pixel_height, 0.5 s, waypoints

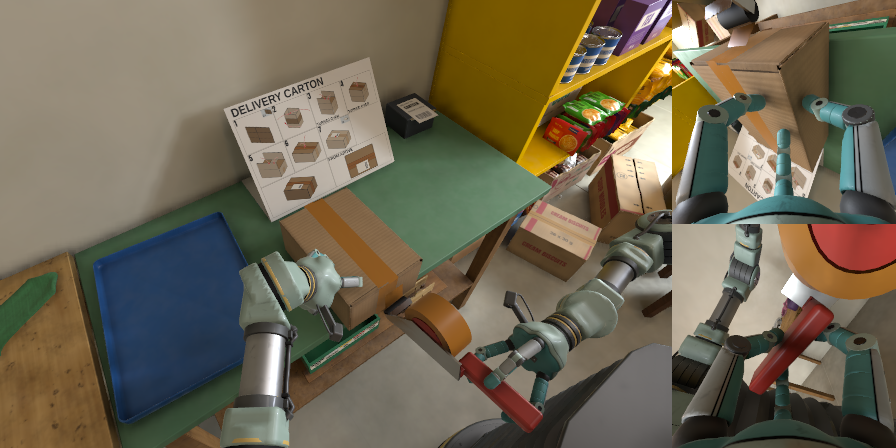R 231 594 155, -86 -5 -51, 2 99 -13, 46, tips 0 -8 146, 26 26 145, -43 22 146. L -10 614 352, 36 79 49, -47 61 -64, 49, tips 0 32 147, 28 -16 146, -28 -16 146. Base. Camera 733, -1 78 63, 100 2 0

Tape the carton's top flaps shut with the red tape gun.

R529357231469487473485t500514492i505482499m503495500 L335282108498500501485t500500500i496509499m499505500 B500500500
